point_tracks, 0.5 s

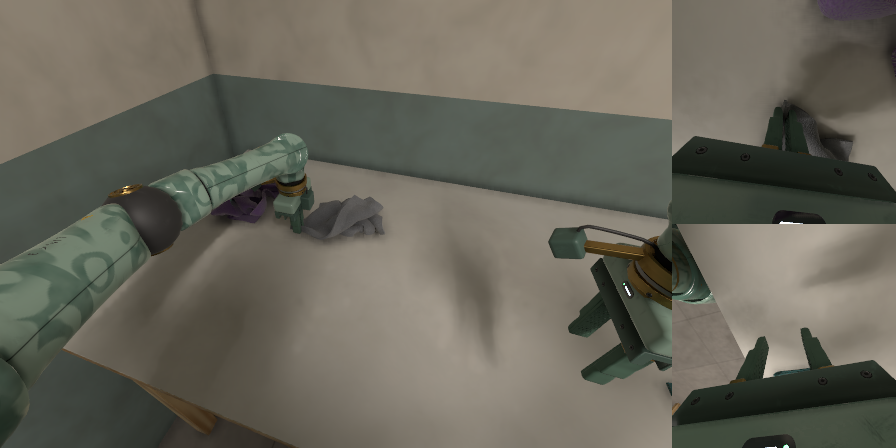R 296 146 331, 0 75 67, 32 -63 71, 46. L -96 7 722, 2 72 70, 29 -67 68, 6. Base. Head 18 42. Camera 1303, 0 -74 -67
0: (669.6, 286.8, 0.251)
1: (598.5, 377.1, 0.308)
2: (580.5, 323.2, 0.355)
10: (291.5, 187.9, 0.639)
11: (299.2, 222.3, 0.731)
12: (295.3, 229.2, 0.714)
base: (0.000, 0.000, 0.000)
head: (0.315, 0.734)

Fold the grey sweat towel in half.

0: (668.3, 286.1, 0.252)
1: (597.7, 376.4, 0.308)
2: (579.8, 322.7, 0.355)
10: (290.8, 190.0, 0.642)
11: (298.2, 225.1, 0.732)
12: (295.2, 230.3, 0.718)
